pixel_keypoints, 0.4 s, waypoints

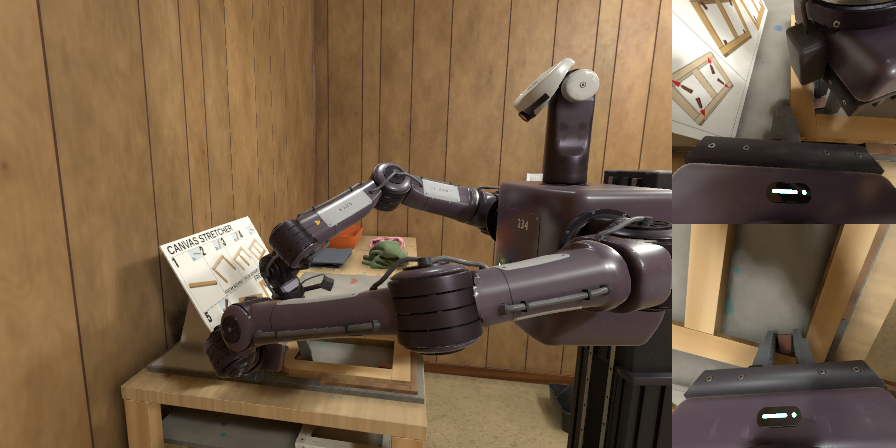R -64 285 814, 25 95 20, 17 16 -97, 25. L -136 284 790, 17 38 91, 98 4 -20, 0. Base. Camera 444, 0 -99 -17

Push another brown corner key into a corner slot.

R457604497471671497473685497 L414683498440692498431690498 B500500500
